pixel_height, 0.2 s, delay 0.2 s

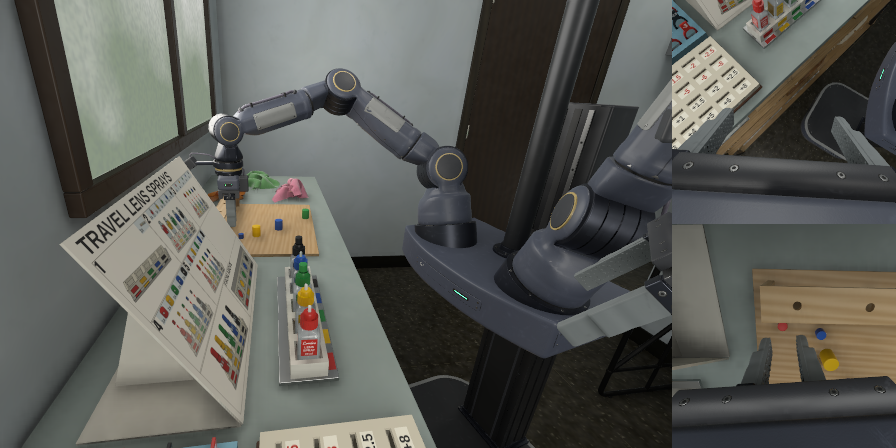R -249 324 804, 0 100 0, -24 0 97, 27. L 254 176 277, -45 81 38, 64 0 77, 110. Base. Camera 410, 2 37 93, 100 -6 0

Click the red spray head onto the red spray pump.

R231221081500500500500 L585299234500500500500 B500500500
